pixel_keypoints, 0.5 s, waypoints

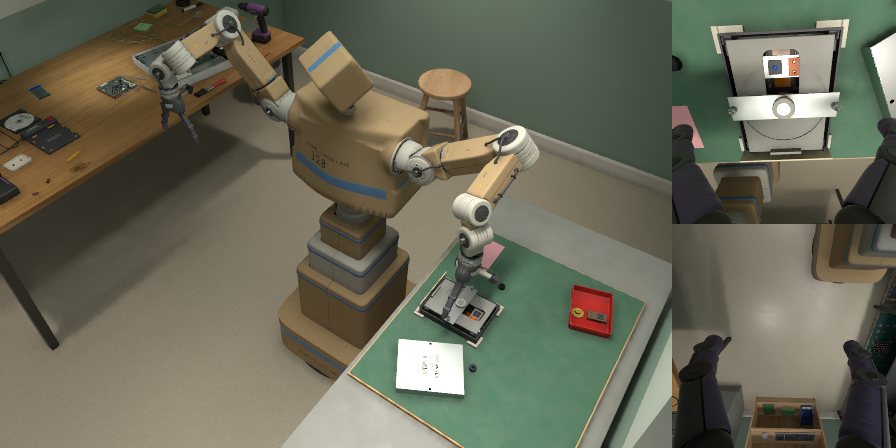R -503 -293 1900, 2 71 70, 80 41 -44, 126, tips 0 -74 146, 0 74 147. L 350 196 1631, 1 71 71, -61 57 -56, 126, tips 0 98 129, 0 -99 131. Base. Camera 1386, -2 -71 -70

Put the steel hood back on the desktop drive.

R337316500 L627574486609644484631590488t500498502i500503502 B500500500
